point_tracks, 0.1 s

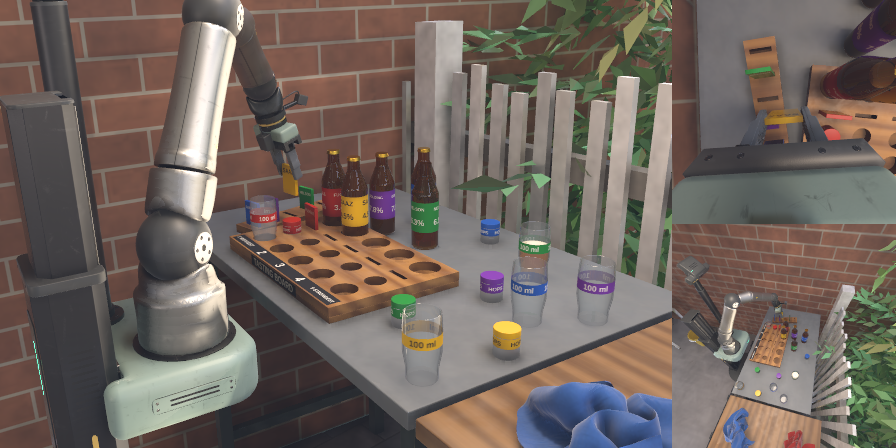R -108 -122 1593, 26 83 50, 65 23 -73, 47. Base. Camera 522, -3 -95 -32
0: (272.7, 124.1, 1.533)
1: (280.0, 168.0, 1.617)
2: (297.3, 173.0, 1.568)
base: (0.000, 0.000, 0.000)

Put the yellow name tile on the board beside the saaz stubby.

0: (274.2, 120.3, 1.485)
1: (283.5, 166.3, 1.566)
2: (298.9, 170.9, 1.519)
